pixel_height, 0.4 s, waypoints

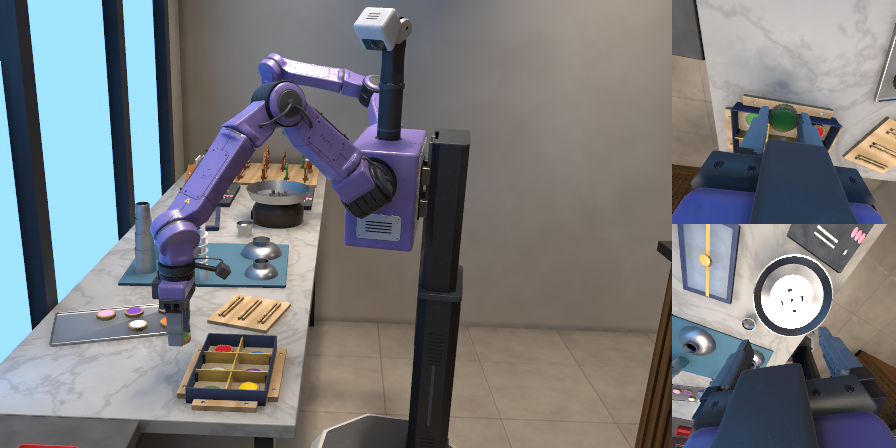R -196 412 2217, 0 100 0, 79 0 62, 94. L -288 628 1201, -1 100 0, 2 0 100, 42. Base. Camera 723, 1 31 95, 100 -3 0

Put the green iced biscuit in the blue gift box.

R272132312 L208361067499499499498 B500500500
